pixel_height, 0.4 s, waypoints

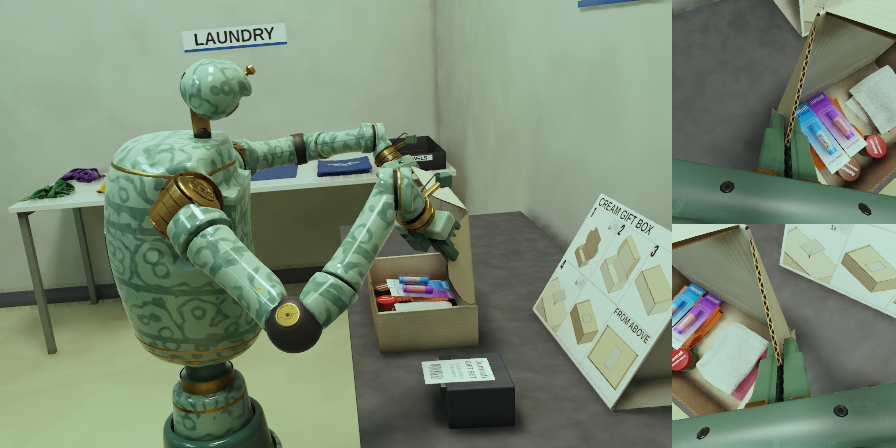R 187 418 1201, 50 74 44, 69 -4 -72, 3. L 182 414 1615, 52 74 -43, -66 3 -75, 3. Base. Camera 638, -2 27 96, 100 8 0

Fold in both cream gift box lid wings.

R441252216502527496502 L415203218498474497501 B500500500
